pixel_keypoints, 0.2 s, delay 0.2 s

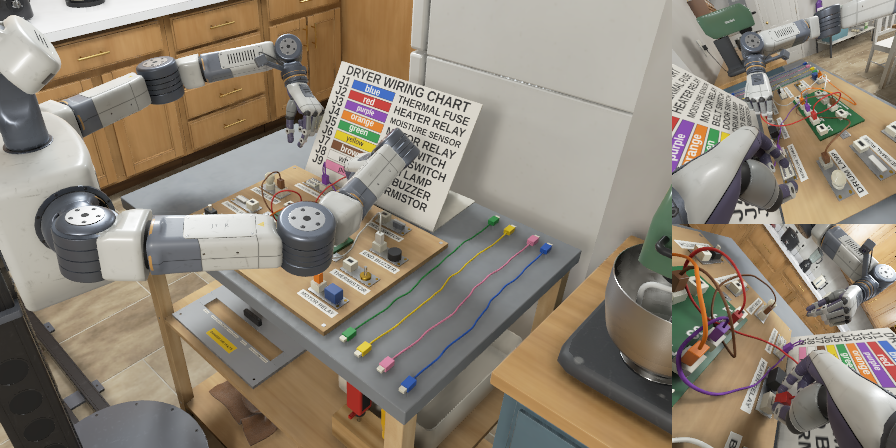R 59 -68 1383, 8 66 75, -64 -54 54, 4, tips 14 33 124, 16 59 125, 7 45 64, -10 43 57, -22 42 52. L -100 -210 1472, -23 91 35, -70 -40 59, 10, tips 15 -29 125, 15 -64 125, 6 -43 74, -10 -40 66, -22 -39 59. Base. Camera 789, -2 -82 -57

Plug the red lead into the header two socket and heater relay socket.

R523403503526461504522455502t502518494i503482493m500500499r500500499l500500499 L469303500457372499462375502t500500500i500500500m500500500r500500500l501499500 B500500500
